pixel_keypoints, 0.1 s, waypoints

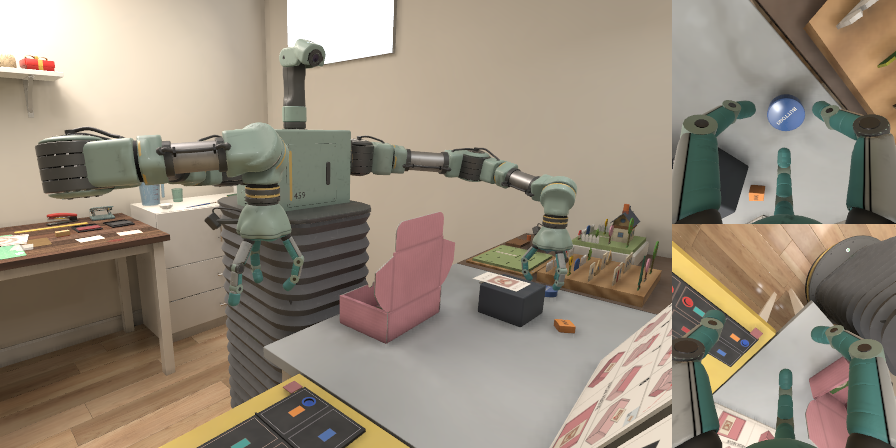R -128 108 725, -1 97 23, 52 -19 84, 91, tips 0 -78 146, 37 22 147, -32 21 146. L 585 152 1100, 0 97 22, 87 -11 47, 73, tips 0 45 147, 39 -22 147, -39 -22 146. Base. Camera 1236, 1 -97 -22

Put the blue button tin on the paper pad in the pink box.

R427491499407603496449573502t500500499i500500500m501500500 L713526505718584503698592507t500500500i501499500m500500500 B500500500
